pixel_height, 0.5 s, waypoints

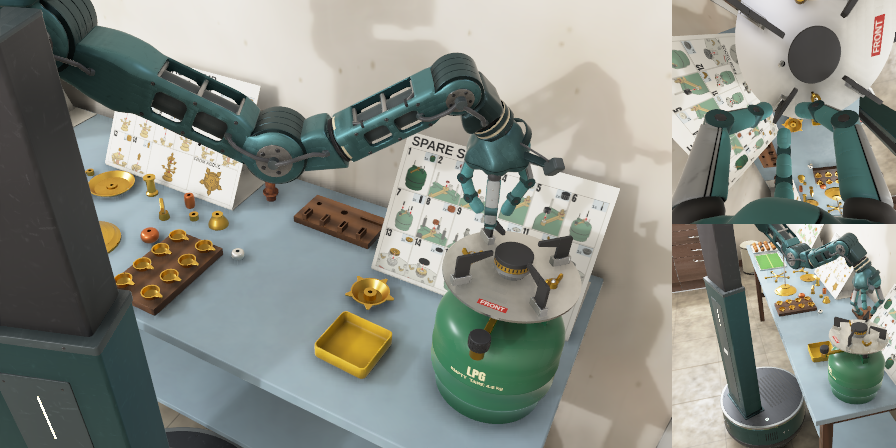R 246 602 826, 8 100 2, -96 8 -26, 32, tips 0 -25 153, 21 12 153, -21 12 152. Base. Camera 928, 0 61 80, 100 0 0

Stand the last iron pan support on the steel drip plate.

R474178392499500499501t500500500i499500499m500501500 B500500501
